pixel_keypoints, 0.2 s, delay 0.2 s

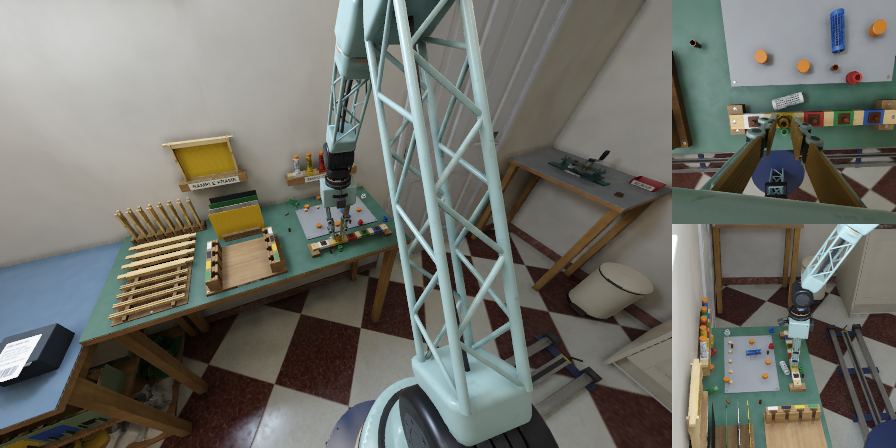R 7 34 938, 0 75 66, 98 -13 15, 27. Camera 711, 0 -76 -66

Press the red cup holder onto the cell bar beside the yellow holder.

R507464510501500508511498510
